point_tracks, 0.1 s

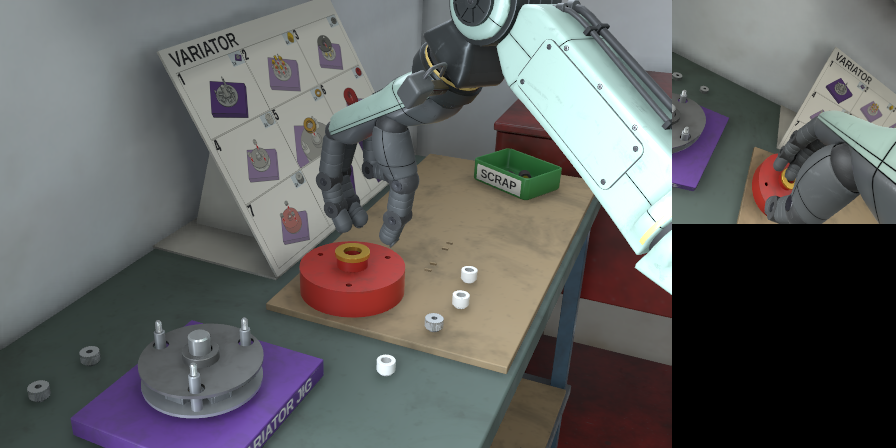R 34 -4 799, 0 91 42, -72 -30 63, 32, tips 19 30 149, 31 82 150, 8 80 150, -13 48 79. Camera 1278, 0 -90 -43
0: (371.3, 104.8, 0.748)
1: (388.0, 227.1, 0.782)
2: (350.1, 212.1, 0.815)
3: (0.019, 0.030, 0.149)
4: (0.031, 0.082, 0.150)
5: (0.008, 0.080, 0.150)
6: (-0.013, 0.048, 0.079)

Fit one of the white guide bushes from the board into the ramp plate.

0: (396.1, 99.9, 0.765)
1: (410.2, 218.9, 0.802)
2: (374.5, 206.2, 0.831)
3: (0.019, 0.032, 0.148)
4: (0.031, 0.079, 0.149)
5: (0.008, 0.078, 0.150)
6: (-0.013, 0.048, 0.080)
